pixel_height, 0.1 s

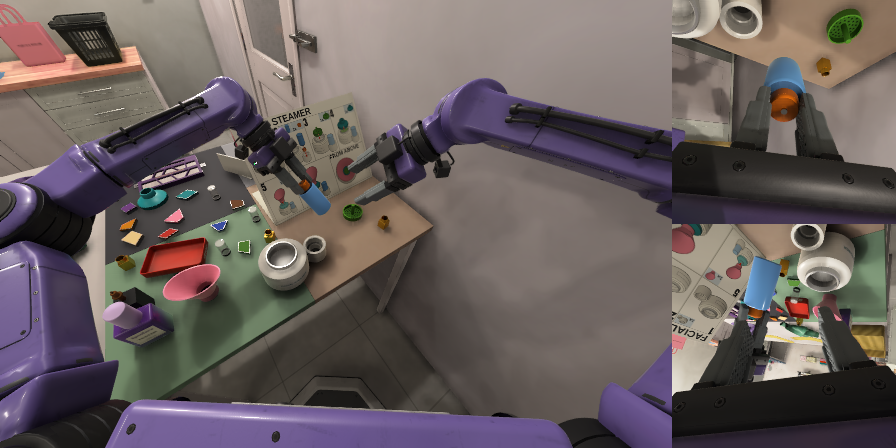R 48 296 357, -67 72 15, 16 34 -93, 65. L -83 353 423, 56 82 -13, 47 -19 86, 28. Base. Camera 567, 0 77 64, 100 0 0

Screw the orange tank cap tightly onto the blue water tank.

R336185267542466512500 L284183222458456488495
